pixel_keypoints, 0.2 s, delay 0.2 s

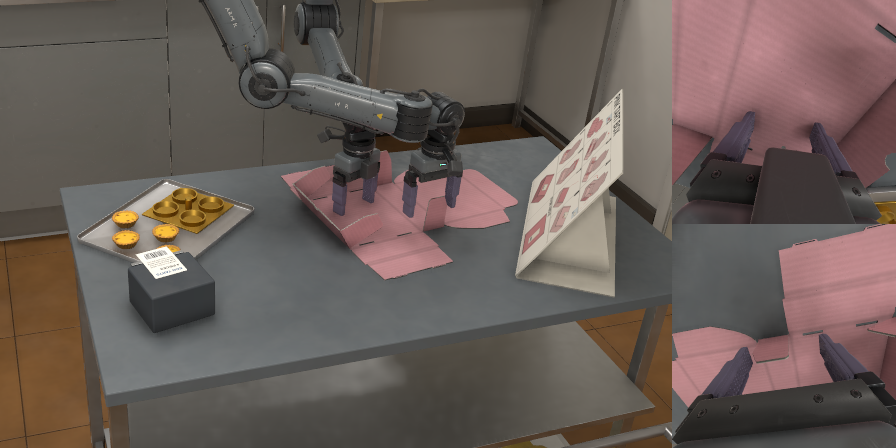R 194 -40 1933, -7 85 52, -87 20 -44, 94. L 39 -47 2025, -6 86 51, -72 31 -62, 80. Base. Camera 1006, 6 -86 -51

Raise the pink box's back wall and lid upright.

R593391494 L521396502500481502533460502 B500500500
